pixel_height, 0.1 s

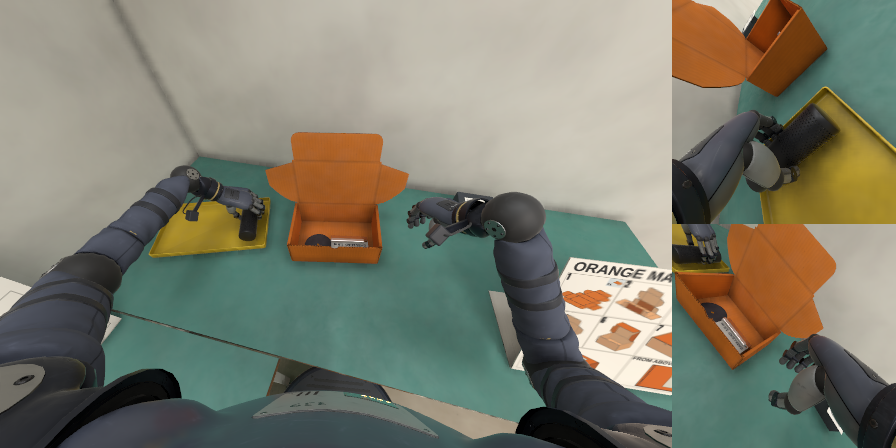R 201 435 315, -2 100 7, -32 -7 94, 44, tips 15 17 125, 21 76 126, 4 77 125, -12 77 122, -27 79 109. L -301 593 502, -2 98 20, -100 0 -9, 47, tips 17 -18 124, 21 -79 125, 4 -80 125, -12 -79 121, -27 -75 109. Base. Head 5 52. Camera 629, 0 78 62, 100 0 0

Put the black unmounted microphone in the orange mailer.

R419233194t500500500i500500500m500500501r500500500l500500500 L245209069500500500485t499475494i500515498m500509498r500504500l500500500 B500500500
